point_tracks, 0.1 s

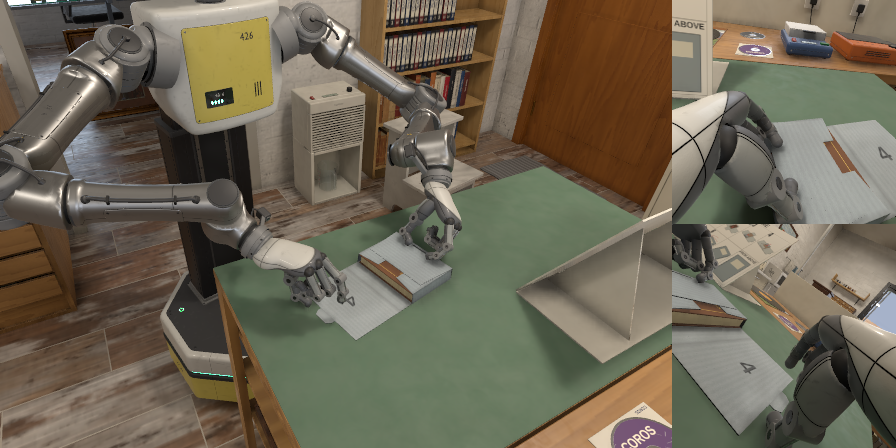R -21 138 841, 40 84 36, 81 -14 -57, 37, tips 13 14 127, 16 88 129, 7 47 80, -11 43 71. L 166 54 949, -54 84 10, -62 -48 62, 25, tips 15 -22 122, 17 -80 124, 7 -47 80, -11 -43 71. Base. Camera 630, 2 -81 -58
0: (294.4, 244.5, 0.798)
1: (310.9, 299.9, 0.858)
2: (335.9, 298.3, 0.825)
3: (0.013, 0.014, 0.127)
4: (0.016, 0.088, 0.129)
5: (0.007, 0.047, 0.080)
6: (-0.011, 0.043, 0.071)
10: (449.2, 200.1, 0.938)
11: (408.1, 243.8, 0.963)
12: (424.4, 255.1, 0.935)
13: (0.015, -0.022, 0.122)
14: (0.017, -0.080, 0.124)
15: (0.007, -0.047, 0.080)
16: (-0.011, -0.043, 0.071)
base: (0.000, 0.000, 0.000)

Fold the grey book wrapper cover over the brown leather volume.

0: (299.0, 243.3, 0.805)
1: (315.3, 298.2, 0.864)
2: (340.4, 296.5, 0.831)
3: (0.013, 0.013, 0.128)
10: (448.8, 201.6, 0.940)
11: (407.0, 244.6, 0.967)
12: (424.9, 257.2, 0.936)
13: (0.014, -0.018, 0.123)
14: (0.016, -0.082, 0.125)
16: (-0.011, -0.043, 0.072)
